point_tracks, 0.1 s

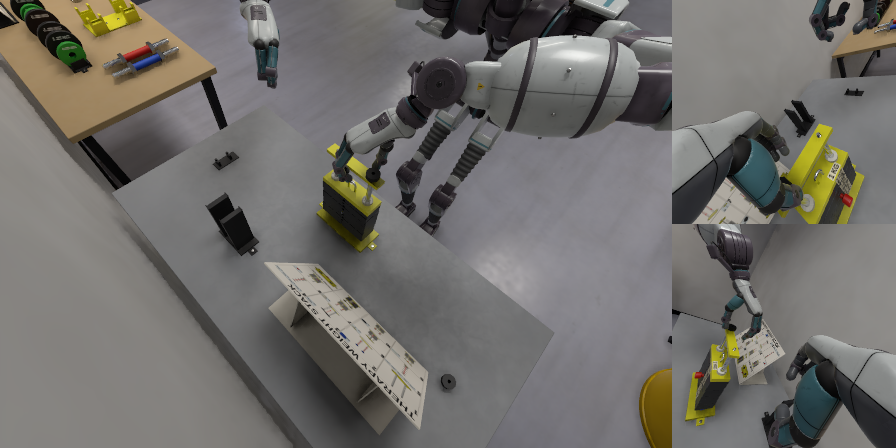R -156 -346 760, 0 74 67, 13 66 -74, 27, tips 24 26 134, 25 91 135, 9 55 93. L 63 -129 721, -3 50 86, 97 -21 16, 54, tips 29 -22 153, 33 -96 155, 9 -97 155. Base. Camera 881, 3 -50 -87
0: (264.3, 26.4, 0.679)
1: (272.0, 80.1, 0.777)
2: (271.5, 86.4, 0.742)
3: (0.024, 0.026, 0.134)
4: (0.025, 0.091, 0.135)
5: (0.009, 0.055, 0.093)
10: (368.2, 128.7, 0.617)
11: (376.8, 165.1, 0.727)
12: (346.8, 170.9, 0.715)
13: (0.029, -0.022, 0.153)
14: (0.033, -0.096, 0.155)
15: (0.009, -0.097, 0.155)
base: (0.000, 0.000, 0.000)

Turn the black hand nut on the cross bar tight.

0: (264.1, 27.0, 0.679)
1: (271.8, 80.7, 0.777)
2: (271.2, 87.0, 0.742)
3: (0.024, 0.025, 0.134)
5: (0.009, 0.055, 0.092)
10: (377.4, 132.8, 0.613)
11: (385.9, 168.4, 0.723)
12: (353.5, 174.8, 0.711)
13: (0.024, -0.016, 0.153)
14: (0.033, -0.097, 0.155)
